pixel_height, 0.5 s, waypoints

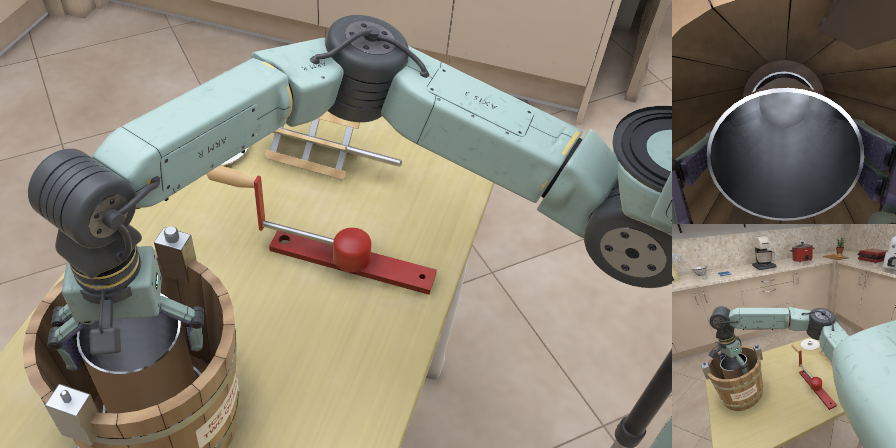R -219 727 459, 0 100 1, -100 0 -9, 120. Base. Camera 887, 0 75 66, 100 0 0

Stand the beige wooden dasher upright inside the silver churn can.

R135313214500500502500
